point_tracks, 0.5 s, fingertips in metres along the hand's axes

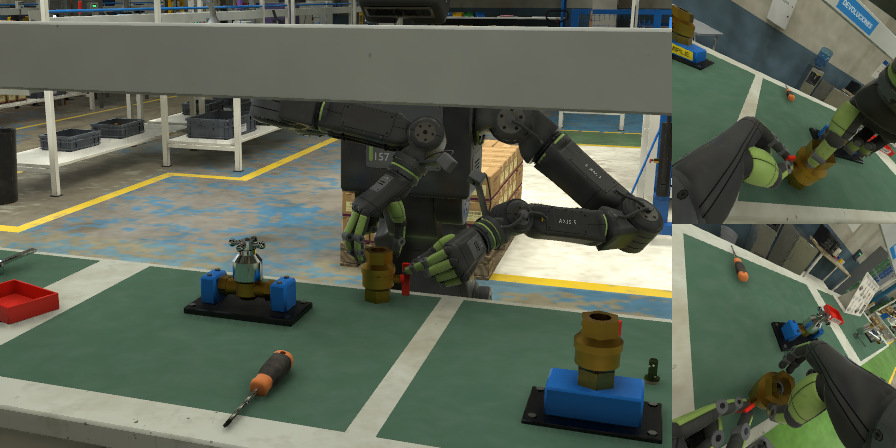R 74 50 1602, 1 97 25, -91 11 -41, 55, tips 15 12 124, 24 81 126, 6 82 125, -10 40 66, -21 39 59. L 132 79 1604, -90 40 19, 9 -24 97, 0, tips 15 -40 123, 16 -53 125, 6 -45 63, -10 -43 56, -22 -42 51. Base. Camera 1410, 0 -97 -24
0: (377.3, 184.8, 1.571)
1: (395.4, 248.5, 1.617)
2: (358.0, 253.8, 1.586)
3 thumb: (0.015, 0.012, 0.124)
4 index: (0.024, 0.081, 0.126)
5 middle: (0.006, 0.082, 0.125)
6 ring: (-0.010, 0.040, 0.066)
7 little: (-0.021, 0.039, 0.059)
10: (472.2, 241.1, 1.582)
11: (409.5, 266.2, 1.613)
12: (409.4, 269.5, 1.594)
13 thumb: (0.015, -0.040, 0.123)
14 index: (0.016, -0.053, 0.125)
15 middle: (0.006, -0.045, 0.063)
16 ring: (-0.010, -0.043, 0.056)
17 little: (-0.022, -0.042, 0.051)
base: (0.000, 0.000, 0.000)

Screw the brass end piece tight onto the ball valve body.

0: (377.5, 184.6, 1.573)
1: (379.5, 246.0, 1.633)
2: (374.5, 255.9, 1.574)
3 thumb: (0.015, 0.018, 0.124)
4 index: (0.024, 0.074, 0.126)
5 middle: (0.006, 0.074, 0.125)
6 ring: (-0.010, 0.041, 0.065)
10: (471.9, 240.9, 1.582)
11: (409.2, 266.0, 1.614)
12: (409.0, 269.3, 1.594)
13 thumb: (0.019, -0.070, 0.108)
14 index: (0.023, -0.022, 0.106)
16 ring: (-0.011, -0.043, 0.056)
17 little: (-0.021, -0.041, 0.052)
